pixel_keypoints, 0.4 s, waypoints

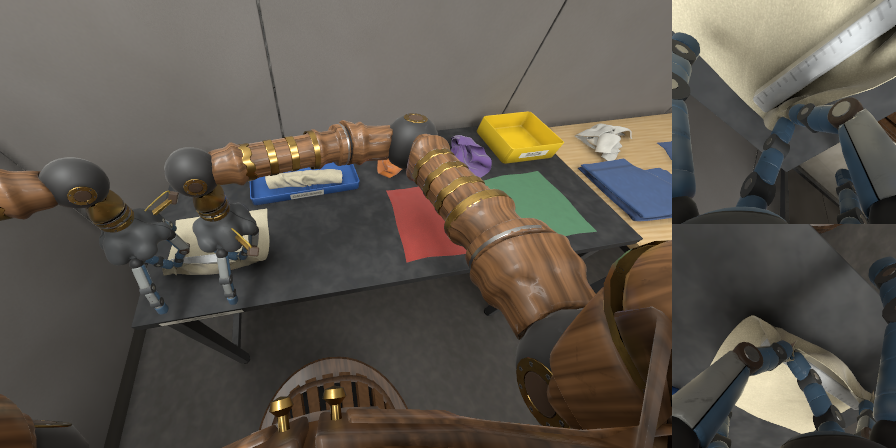R -242 79 666, 0 59 81, -100 3 -3, 0, tips 0 -1 177, 116 0 177, 0 18 177, -115 0 177. L -423 100 651, 0 59 81, 96 -22 16, 0, tips 0 21 179, 116 0 177, 0 3 178, -115 0 177. Base. Head -10 54. Camera 654, 0 -59 -81

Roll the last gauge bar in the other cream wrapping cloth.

R391493524409534521402535521t500506496i500500500m500489494r500500500 L306507525338546522330548522t500489494i500500499m500512493r500500500 B500500500
